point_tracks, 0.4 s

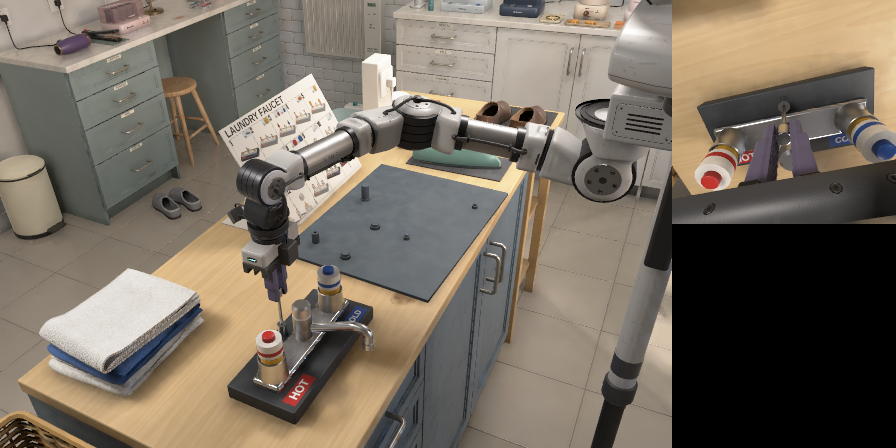R -105 120 1116, 6 84 54, 47 -50 73, 14. Base. Camera 838, -5 -84 -54
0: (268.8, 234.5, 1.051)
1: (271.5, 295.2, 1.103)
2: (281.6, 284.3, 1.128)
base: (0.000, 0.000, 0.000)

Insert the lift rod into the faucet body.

0: (268.8, 234.5, 1.051)
1: (267.5, 299.5, 1.094)
2: (285.4, 280.3, 1.138)
